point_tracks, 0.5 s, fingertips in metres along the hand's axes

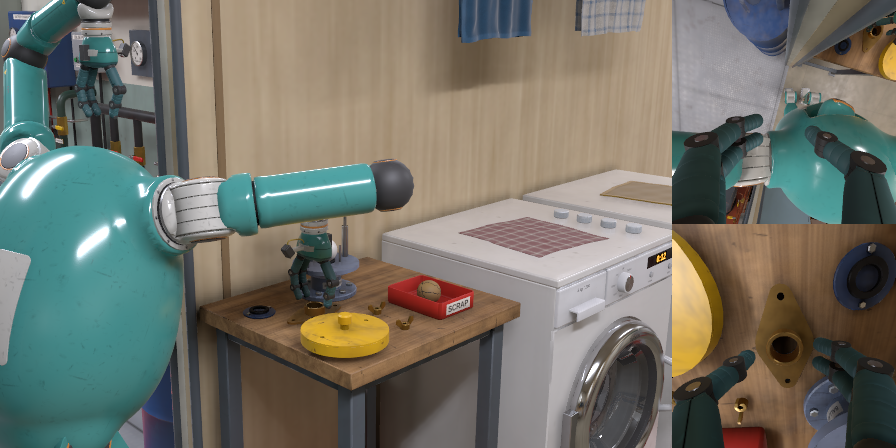R -46 156 1819, 0 96 27, -68 -19 70, 63, tips 0 -41 146, 12 40 147, -12 40 147. L -477 -233 1722, 0 97 26, 82 15 -55, 46, tips 0 32 145, 12 -31 147, -12 -31 147. Base. Camera 672, 0 -97 -26
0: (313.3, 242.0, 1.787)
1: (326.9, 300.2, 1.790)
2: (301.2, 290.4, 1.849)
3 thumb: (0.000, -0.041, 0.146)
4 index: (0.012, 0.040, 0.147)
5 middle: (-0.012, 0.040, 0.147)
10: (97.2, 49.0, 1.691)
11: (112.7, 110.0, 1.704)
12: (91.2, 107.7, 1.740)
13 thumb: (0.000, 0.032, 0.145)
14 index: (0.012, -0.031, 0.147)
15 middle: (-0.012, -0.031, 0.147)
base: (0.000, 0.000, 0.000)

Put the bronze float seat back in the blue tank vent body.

0: (313.4, 251.7, 1.792)
1: (321.0, 307.3, 1.808)
2: (307.0, 302.0, 1.839)
3 thumb: (0.000, -0.017, 0.142)
4 index: (0.012, 0.020, 0.145)
5 middle: (-0.012, 0.020, 0.145)
10: (97.4, 49.1, 1.691)
11: (112.8, 110.0, 1.704)
12: (91.3, 107.8, 1.740)
13 thumb: (0.000, 0.032, 0.146)
